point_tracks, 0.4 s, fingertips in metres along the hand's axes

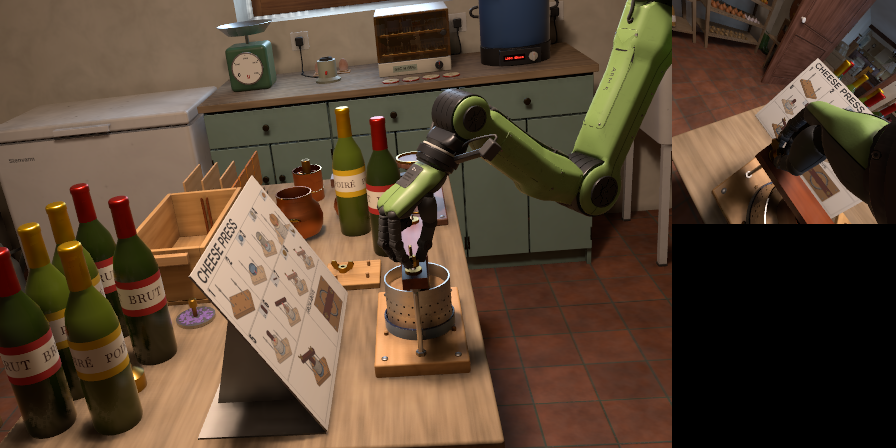R 115 48 1061, 12 92 37, -93 24 -29, 9, tips 15 34 124, 24 59 125, 6 58 125, -11 43 56. Base. Camera 1408, -12 -92 -37
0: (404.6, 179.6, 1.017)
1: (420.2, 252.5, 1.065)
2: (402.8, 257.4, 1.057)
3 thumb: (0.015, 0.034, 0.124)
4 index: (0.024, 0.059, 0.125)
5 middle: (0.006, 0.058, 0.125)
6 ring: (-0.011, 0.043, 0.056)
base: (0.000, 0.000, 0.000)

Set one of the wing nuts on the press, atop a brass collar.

0: (402.3, 179.6, 1.027)
1: (417.5, 254.7, 1.065)
2: (405.0, 257.5, 1.061)
3 thumb: (0.017, 0.049, 0.119)
4 index: (0.022, 0.050, 0.122)
5 middle: (0.006, 0.052, 0.123)
